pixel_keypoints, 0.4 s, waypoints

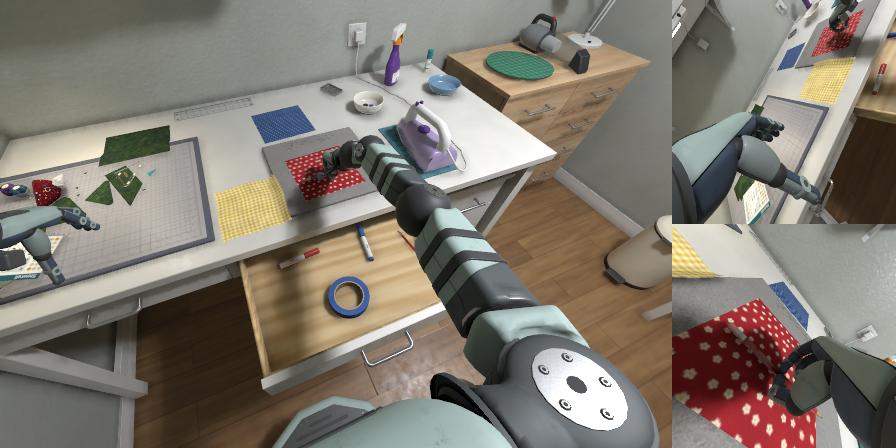R -22 -158 884, -9 50 86, -37 -82 44, 0, tips 15 30 90, 16 45 91, 5 38 54, -9 36 48. L -417 42 448, 1 62 79, 3 79 -62, 81, tips 13 10 103, 18 -89 104, 3 -89 105, -11 -90 102. Base. Head -22 52. Camera 744, 0 -61 -79

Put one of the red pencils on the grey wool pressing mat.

R495385506493432503490422508t500504499i500497499m500500500r500499500 L171461500 B501500500
